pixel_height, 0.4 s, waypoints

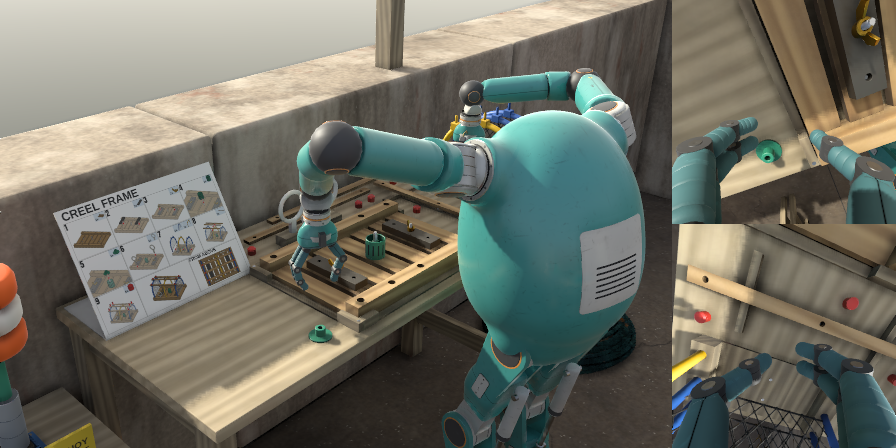R 378 829 2030, 0 100 0, -94 0 35, 26, tips 0 -22 145, 12 21 146, -12 21 147. L -44 864 1474, 1 100 0, 94 -1 34, 57, tips 0 37 145, 12 -37 147, -12 -36 147. Base. Camera 955, 0 44 90, 100 0 0

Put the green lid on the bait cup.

R465170126500500500499t500500500i500500500m500501500 L320310057500500500501t500500500i500500500m500500500 B500500500
